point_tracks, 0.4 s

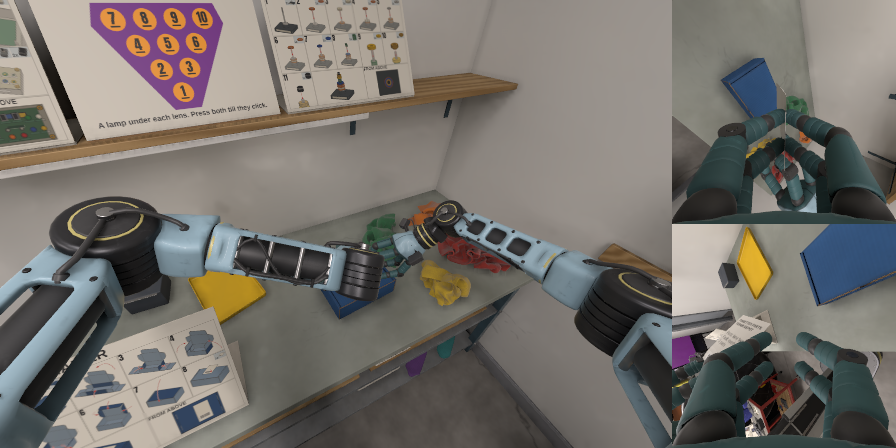R 107 112 667, -71 55 44, 71 52 48, 24, tips 19 -20 131, 19 21 131, -19 20 131, -19 -20 131. L 27 90 596, -3 8 100, -3 -100 8, 0, tips 18 7 130, 19 -4 130, -19 -5 130, -19 7 130. Base. Camera 1640, 0 -76 -65
0: (414.1, 241.6, 0.614)
1: (370.3, 261.7, 0.656)
2: (380.9, 269.0, 0.678)
3: (0.019, -0.020, 0.131)
4: (0.019, 0.021, 0.131)
5: (-0.019, 0.020, 0.131)
6: (-0.019, -0.020, 0.131)
10: (351.6, 266.0, 0.477)
11: (346.5, 257.1, 0.597)
12: (346.8, 265.7, 0.595)
13: (0.018, 0.007, 0.130)
14: (0.019, -0.004, 0.130)
15: (-0.019, -0.005, 0.130)
16: (-0.019, 0.007, 0.130)
base: (0.000, 0.000, 0.000)

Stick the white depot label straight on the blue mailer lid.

0: (414.1, 241.5, 0.614)
1: (370.4, 261.6, 0.656)
2: (380.8, 268.9, 0.678)
4: (0.019, 0.020, 0.131)
6: (-0.019, -0.021, 0.131)
10: (351.7, 266.0, 0.477)
11: (346.6, 257.0, 0.597)
12: (346.9, 265.6, 0.596)
13: (0.018, -0.003, 0.125)
14: (0.019, 0.008, 0.124)
15: (-0.019, 0.009, 0.124)
16: (-0.019, -0.014, 0.117)
base: (0.054, -0.107, 0.149)
